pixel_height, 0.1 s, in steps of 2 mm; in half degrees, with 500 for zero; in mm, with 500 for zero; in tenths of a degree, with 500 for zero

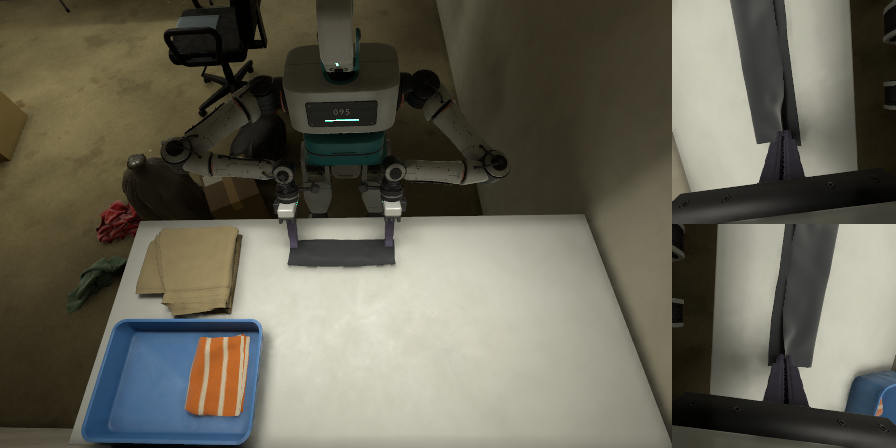R -192 1024 492, 0 88 -47, -1 -47 -88, 2. L 116 1024 488, -1 88 -47, 1 47 88, 2. Base. Camera 1869, -5 88 48, 100 5 0

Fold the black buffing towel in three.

R293242422500500500499 L387241422500500500498 B500500500
